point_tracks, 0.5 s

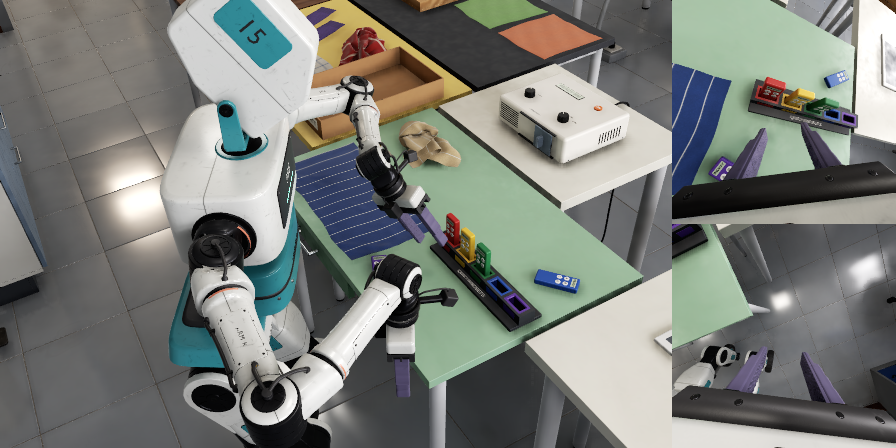R 124 280 1333, 9 75 65, -6 66 -75, 62. L 224 33 1702, 55 64 53, 64 8 -77, 62. Base. Camera 1999, -9 -76 -65
0: (399.9, 331.3, 1.255)
1: (401.7, 355.9, 1.364)
2: (402.1, 392.1, 1.302)
10: (403.9, 203.8, 1.639)
11: (442.3, 238.7, 1.671)
12: (416.8, 235.3, 1.733)
base: (0.000, 0.000, 0.000)

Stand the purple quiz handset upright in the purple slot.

0: (399.9, 331.1, 1.255)
1: (401.7, 355.8, 1.364)
2: (402.2, 391.9, 1.302)
10: (385.7, 197.8, 1.702)
11: (417.0, 239.9, 1.716)
12: (385.7, 246.3, 1.751)
